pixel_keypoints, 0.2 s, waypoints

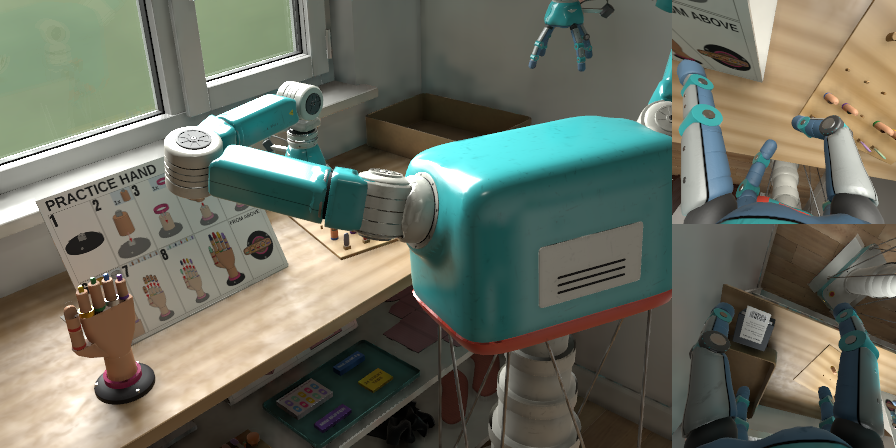R 497 -365 1660, 7 89 46, -93 22 -28, 126, tips 0 -73 123, 72 0 123, 0 72 123, -72 0 123. L -57 -46 1528, 6 88 47, -22 -45 87, 28, tips 0 21 123, 94 0 111, 0 -21 123, -94 0 111. Base. Camera 797, -7 -89 -46

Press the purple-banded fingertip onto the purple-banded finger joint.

R726170500 L484380526485453527490468524t500499500i502500498m500500500r497500497
